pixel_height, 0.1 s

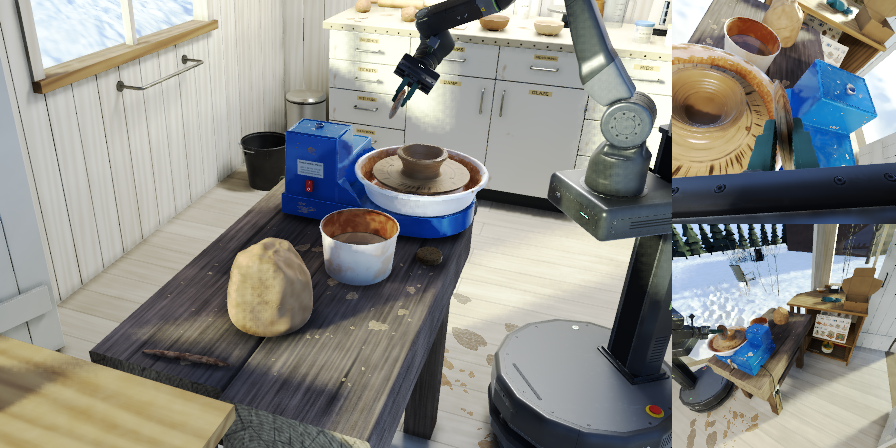R 174 521 1674, -49 51 -70, -85 -47 25, 14. Base. Camera 801, 1 47 88, 100 -1 0

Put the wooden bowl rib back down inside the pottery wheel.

R390097275512481513486
